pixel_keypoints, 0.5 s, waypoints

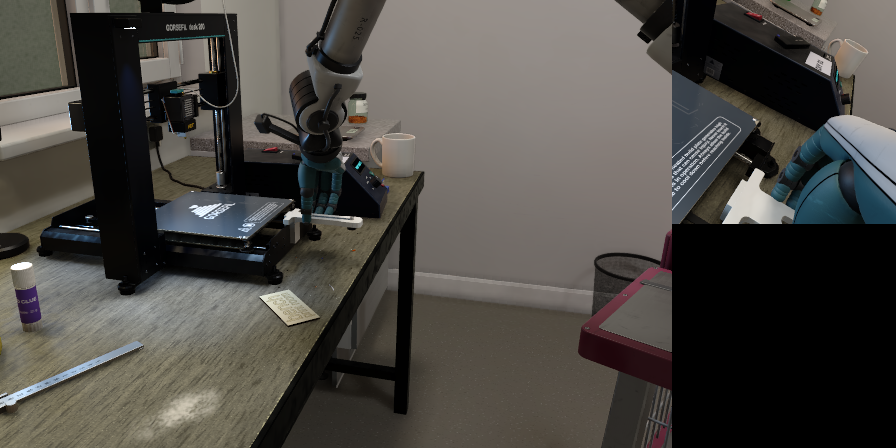R -44 -19 1027, -14 92 36, 23 -32 92, 21, tips 15 26 124, 21 63 125, 4 62 125, -13 62 121. Camera 399, 0 -95 -33

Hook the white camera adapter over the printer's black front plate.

R483384501469492496477478506t500492500i500509500m500508500r500509500
